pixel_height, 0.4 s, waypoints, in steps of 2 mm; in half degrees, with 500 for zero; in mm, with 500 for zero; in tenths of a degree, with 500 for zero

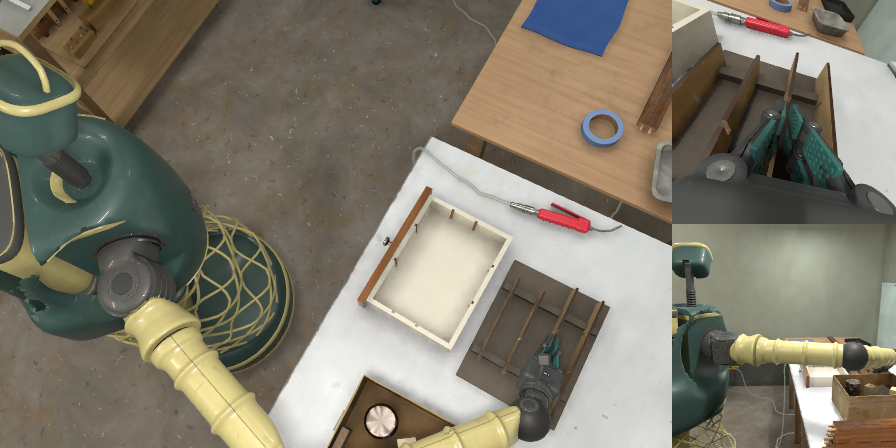R 352 1400 173, 41 59 69, 86 1 -51, 8. Base. Camera 2260, -10 94 33, 99 11 0

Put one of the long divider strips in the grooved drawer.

R550345433500500500492 B500500500
